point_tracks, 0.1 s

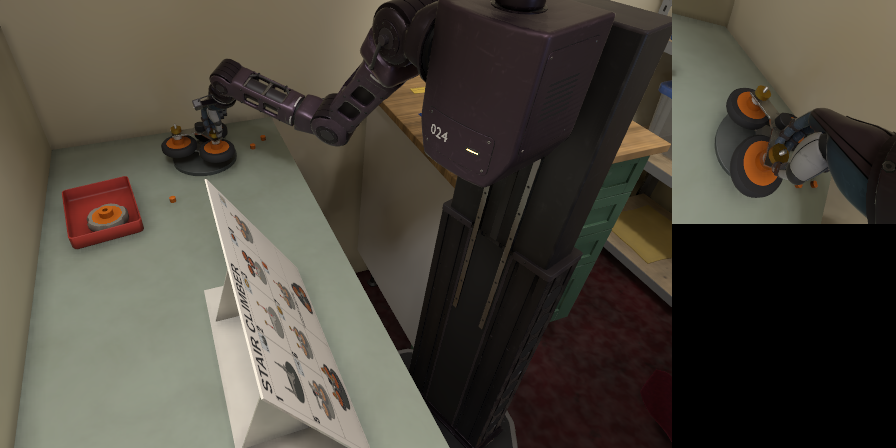R -307 -233 1245, -2 76 64, -59 -53 61, 18, tips 8 25 104, 20 56 105, 5 55 104, -8 36 47, -18 35 43. Base. Camera 746, 2 -76 -65
0: (206.7, 86.2, 1.168)
1: (216.8, 134.1, 1.233)
2: (210.4, 127.9, 1.256)
3: (0.008, 0.025, 0.104)
4: (0.020, 0.056, 0.105)
5: (0.005, 0.055, 0.104)
6: (-0.008, 0.036, 0.047)
7: (-0.018, 0.035, 0.043)
base: (0.000, 0.000, 0.000)

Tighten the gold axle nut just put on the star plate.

0: (206.2, 86.2, 1.167)
1: (213.6, 133.2, 1.236)
2: (212.7, 128.7, 1.253)
3: (0.009, 0.030, 0.103)
4: (0.020, 0.054, 0.105)
5: (0.005, 0.055, 0.103)
6: (-0.008, 0.035, 0.048)
